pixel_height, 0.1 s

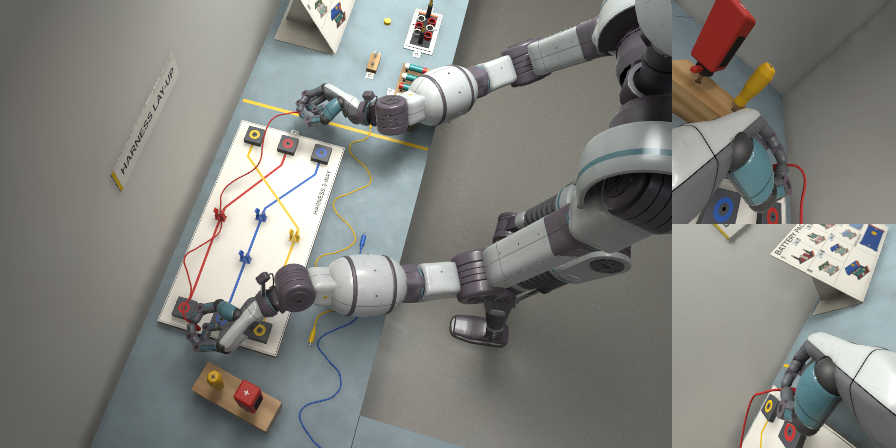R -44 1397 949, -91 27 -32, -27 21 94, 0, tips 23 48 133, 27 67 137, 9 56 79. L -273 1384 373, -94 26 21, 16 -20 97, 0, tips 23 -47 133, 28 -66 137, 9 -55 87. Base. Camera 1495, 4 91 41, 100 -4 0

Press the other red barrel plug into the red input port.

R289121095500500500500t503509496i502489493m500500500 L182314105499501500500t502495498i501505497m500500500 B500500500
